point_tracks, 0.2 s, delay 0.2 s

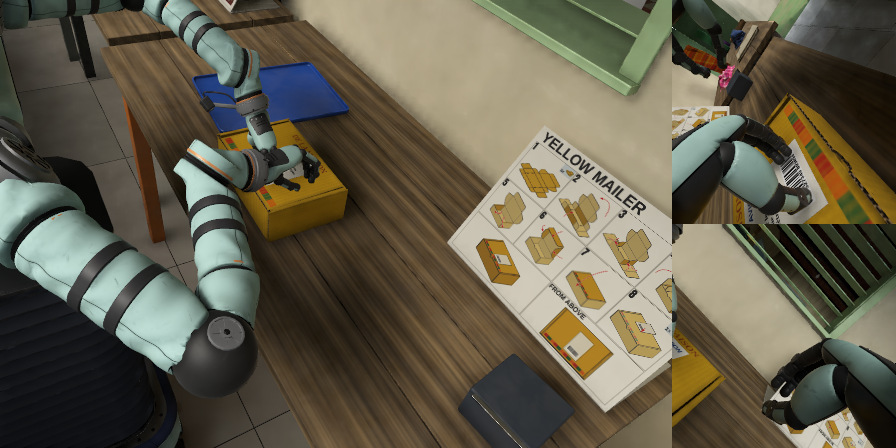R -59 -75 895, 33 41 85, 75 -66 3, 14, tips 13 26 104, 18 52 105, 4 52 105. L -143 -114 1057, -1 66 75, -55 -63 55, 38, tips 12 -14 104, 17 -64 105, 3 -64 105. Base. Camera 776, 12 -70 -70
0: (270.6, 141.4, 0.793)
1: (293.6, 185.9, 0.894)
2: (308.4, 173.0, 0.895)
3: (0.013, 0.026, 0.104)
4: (0.018, 0.052, 0.105)
5: (0.004, 0.052, 0.105)
10: (258.9, 119.4, 0.967)
11: (258.3, 159.1, 1.072)
12: (271.9, 175.1, 1.041)
13: (0.012, -0.014, 0.104)
14: (0.017, -0.064, 0.105)
15: (0.003, -0.064, 0.105)
base: (0.000, 0.000, 0.000)

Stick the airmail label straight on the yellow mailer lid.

0: (271.5, 136.3, 0.786)
1: (287.9, 187.5, 0.886)
2: (316.1, 163.0, 0.888)
3: (0.013, 0.011, 0.104)
4: (0.018, 0.068, 0.105)
5: (0.004, 0.068, 0.105)
10: (255.0, 94.7, 0.952)
11: (254.7, 137.4, 1.058)
12: (268.2, 153.0, 1.027)
13: (0.013, -0.014, 0.104)
14: (0.018, -0.064, 0.105)
15: (0.004, -0.065, 0.105)
